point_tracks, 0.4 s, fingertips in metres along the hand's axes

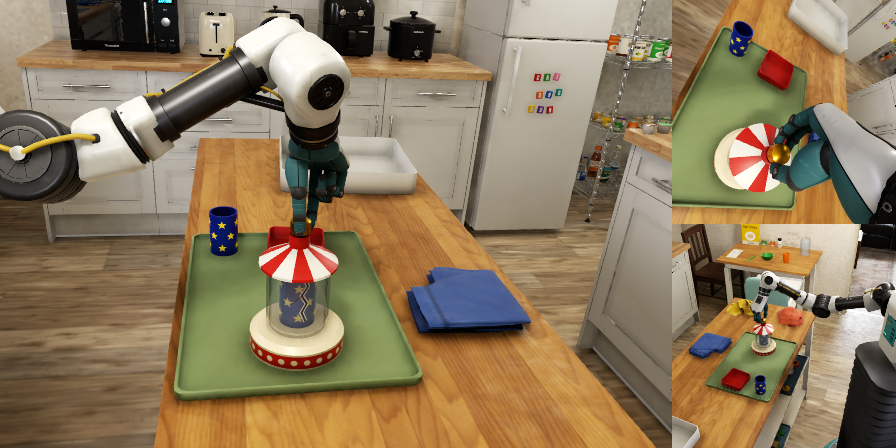R -46 -3 799, -8 97 24, 11 -24 97, 21, tips 15 28 124, 24 65 125, 6 62 125, -10 42 56, -22 42 51. Base. Camera 535, 6 -91 -41
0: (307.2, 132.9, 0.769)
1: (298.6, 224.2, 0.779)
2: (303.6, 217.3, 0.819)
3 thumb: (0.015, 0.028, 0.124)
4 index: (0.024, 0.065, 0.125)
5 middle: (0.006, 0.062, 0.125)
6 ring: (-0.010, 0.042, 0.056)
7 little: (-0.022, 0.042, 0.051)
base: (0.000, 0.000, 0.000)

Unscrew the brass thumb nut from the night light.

0: (302.2, 132.8, 0.770)
1: (303.4, 224.6, 0.780)
2: (299.4, 217.1, 0.820)
3 thumb: (0.014, 0.026, 0.124)
4 index: (0.024, 0.067, 0.125)
5 middle: (0.006, 0.065, 0.125)
6 ring: (-0.011, 0.042, 0.056)
7 little: (-0.021, 0.041, 0.051)
